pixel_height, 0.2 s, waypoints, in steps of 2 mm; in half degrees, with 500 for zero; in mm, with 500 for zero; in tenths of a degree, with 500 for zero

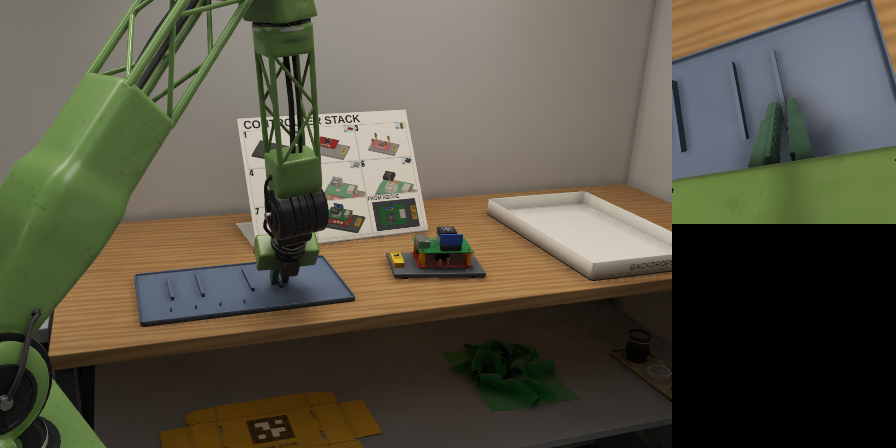R -102 575 1288, -18 80 58, 96 0 29, 11. Base. Camera 1402, 1 33 94, 100 -2 0

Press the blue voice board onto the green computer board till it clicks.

R277280413500500501505 B500500500
